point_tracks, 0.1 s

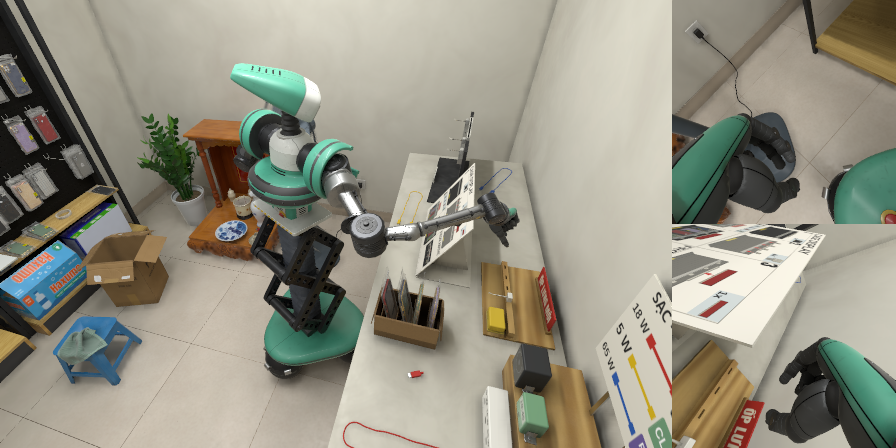R 526 43 1076, 51 75 42, 29 -62 73, 20, tips 15 22 125, 15 71 125, 6 43 74, -10 40 66, -21 39 60. L -158 53 1956, 2 94 35, -58 29 -76, 17, tips 15 -31 124, 24 -62 125, 6 -62 125, -10 -40 66, -21 -39 60. Base. Camera 1828, -5 -77 -63
0: (491.6, 207.2, 1.025)
1: (504.5, 240.9, 1.062)
2: (503.5, 232.7, 1.091)
3: (0.015, 0.022, 0.125)
4: (0.015, 0.071, 0.125)
5: (0.006, 0.043, 0.074)
6: (-0.010, 0.040, 0.066)
7: (-0.021, 0.039, 0.060)
10: (306.1, 212.2, 1.915)
11: (305.0, 233.3, 1.942)
12: (309.2, 231.3, 1.970)
13: (0.015, -0.031, 0.124)
14: (0.024, -0.062, 0.125)
15: (0.006, -0.062, 0.125)
16: (-0.010, -0.040, 0.066)
17: (-0.021, -0.039, 0.060)
base: (0.000, 0.000, 0.000)

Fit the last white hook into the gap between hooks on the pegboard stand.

0: (494.0, 224.6, 1.033)
1: (506.8, 257.5, 1.069)
2: (505.8, 248.9, 1.098)
10: (306.1, 212.2, 1.915)
11: (305.0, 233.3, 1.942)
12: (309.3, 231.3, 1.970)
16: (-0.010, -0.041, 0.066)
